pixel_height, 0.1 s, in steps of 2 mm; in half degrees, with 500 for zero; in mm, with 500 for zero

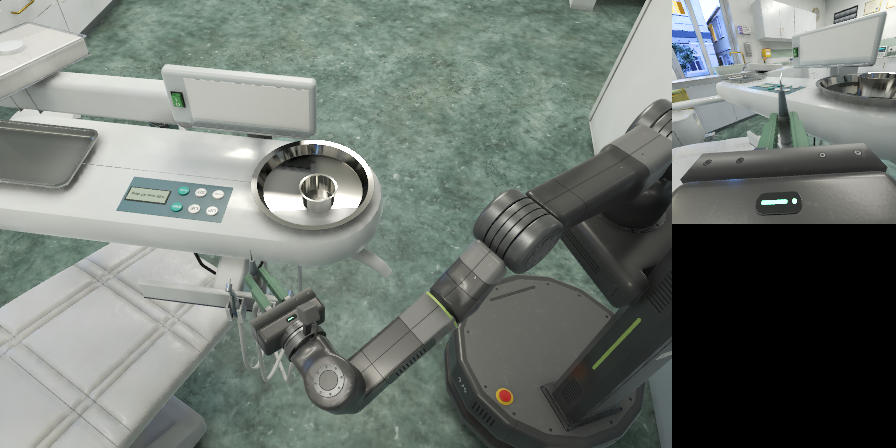R -114 734 487, -58 0 81, 81 0 58, 16. Camera 1663, 2 77 64, 100 -2 0

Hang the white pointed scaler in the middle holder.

R258284456500500500484
